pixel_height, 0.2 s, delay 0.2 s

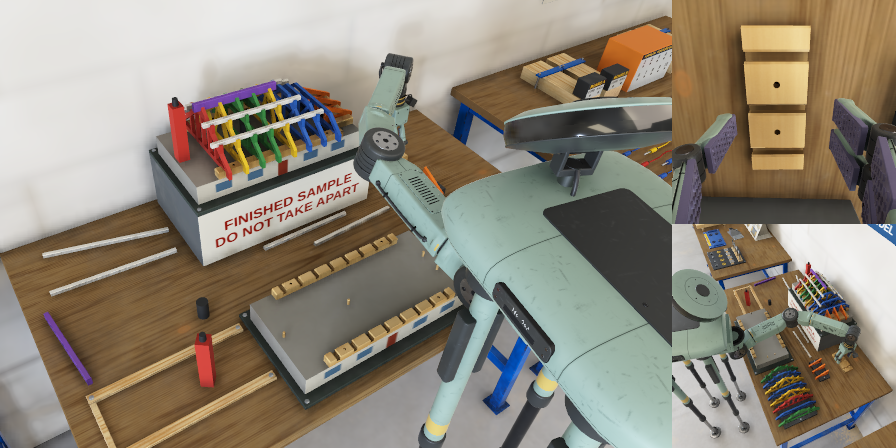R 216 997 1409, 1 100 -1, 61 -1 -80, 76. Base. Camera 1062, 5 68 73, 100 -7 0

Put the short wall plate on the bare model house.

R383148050501500501500 B500500500
